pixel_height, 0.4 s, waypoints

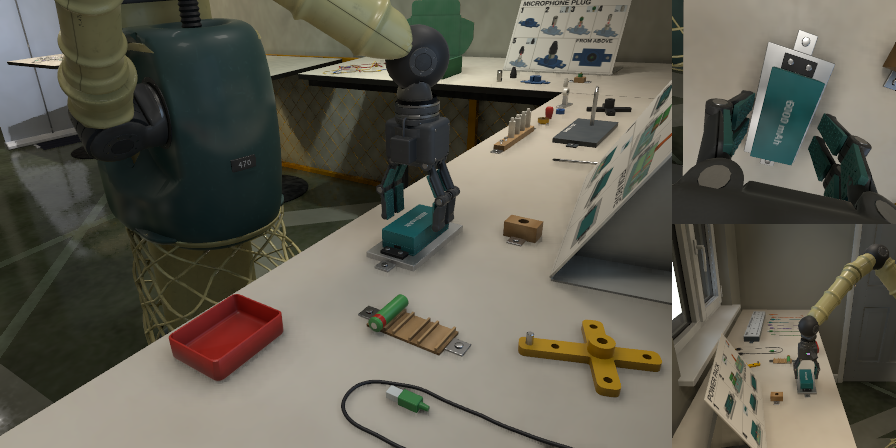R 106 334 741, 1 100 0, 79 -1 -62, 76. Camera 388, -3 42 91, 100 6 0

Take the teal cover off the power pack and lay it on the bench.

R416218043500500500500
